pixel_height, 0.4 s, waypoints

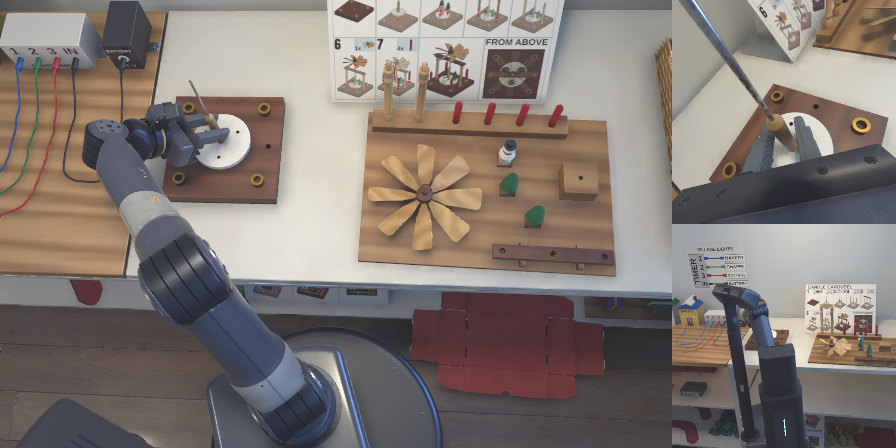R -295 1055 577, 62 63 47, 60 0 -80, 28. Base. Camera 1156, -7 94 34, 100 7 0

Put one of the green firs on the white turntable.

R204132109499497500500
